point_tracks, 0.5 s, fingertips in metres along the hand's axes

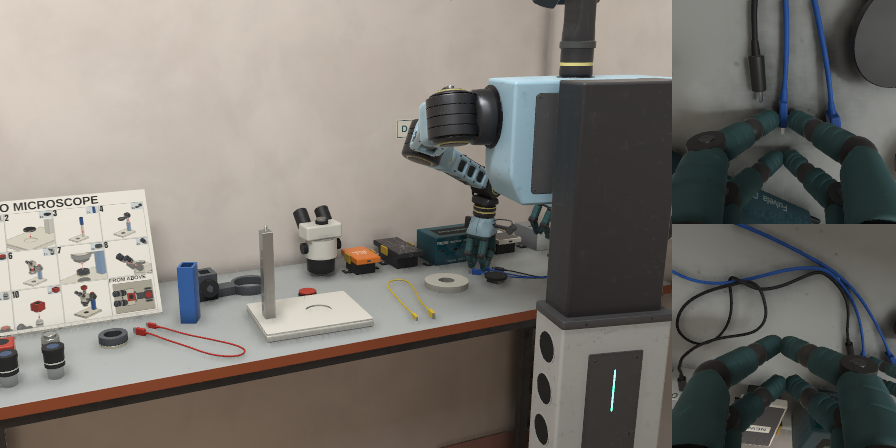R 554 21 1886, -12 90 41, -80 16 -58, 0, tips 18 -8 132, 19 4 128, -19 8 130, -19 -5 130. L 384 106 1910, -5 96 29, -55 21 -81, 5, tips 19 10 132, 19 -11 132, -19 -8 132, -19 6 132. Base. Camera 607, -1 -97 -25
0: (554.6, 189.2, 1.837)
1: (546.0, 230.3, 1.891)
2: (541.3, 231.6, 1.880)
3 thumb: (0.018, -0.008, 0.132)
4 index: (0.019, 0.004, 0.128)
5 middle: (-0.019, 0.008, 0.130)
6 ring: (-0.019, -0.005, 0.130)
10: (482.3, 219.6, 1.876)
11: (475.8, 263.5, 1.900)
12: (479.4, 261.1, 1.920)
13 thumb: (0.019, 0.010, 0.132)
14 index: (0.019, -0.011, 0.132)
15 middle: (-0.019, -0.008, 0.132)
16 ring: (-0.019, 0.006, 0.132)
base: (0.000, 0.000, 0.000)

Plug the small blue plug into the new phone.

0: (554.6, 189.2, 1.837)
1: (546.1, 230.3, 1.892)
2: (541.3, 231.6, 1.880)
3 thumb: (0.018, -0.006, 0.130)
5 middle: (-0.019, 0.005, 0.129)
6 ring: (-0.019, -0.003, 0.129)
10: (482.2, 219.6, 1.875)
11: (476.0, 263.3, 1.901)
12: (479.0, 261.4, 1.917)
13 thumb: (0.019, -0.009, 0.123)
14 index: (0.019, 0.015, 0.117)
15 middle: (-0.019, 0.016, 0.118)
16 ring: (-0.019, -0.017, 0.117)
